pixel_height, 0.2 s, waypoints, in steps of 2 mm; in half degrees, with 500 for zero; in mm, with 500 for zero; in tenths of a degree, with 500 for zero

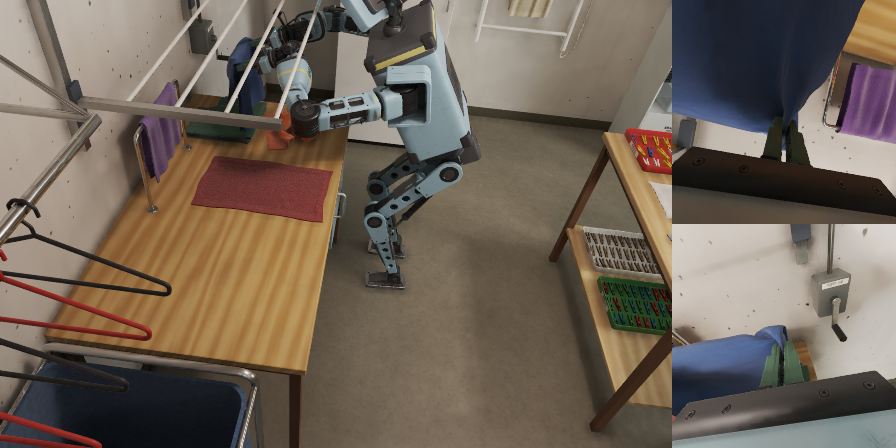R -271 926 1985, -93 34 11, 12 1 99, 4. L -293 927 1789, -94 34 9, -10 -1 -100, 7. Base. Camera 1994, 4 69 73, 100 -6 0

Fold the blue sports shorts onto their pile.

R252042535500500500496 L239066534500500500493 B500500500
